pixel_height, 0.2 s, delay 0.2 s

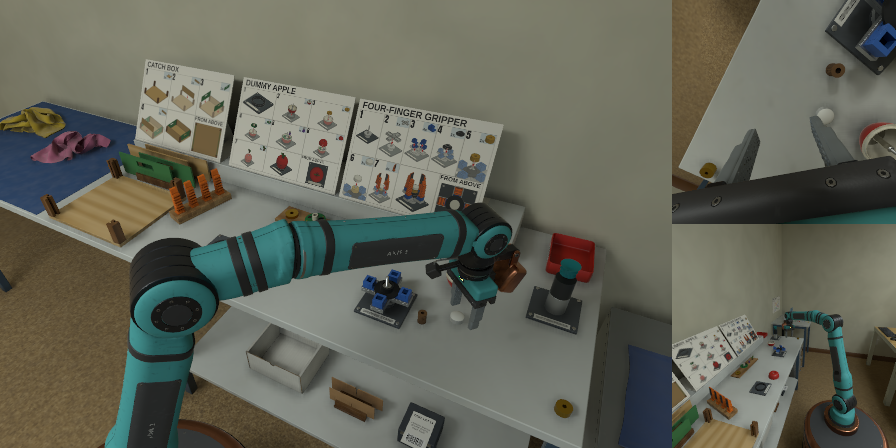R 255 769 676, -1 100 0, -32 0 95, 62. Base. Camera 891, -2 61 79, 100 3 0

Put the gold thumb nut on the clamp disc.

R522345115500497500500
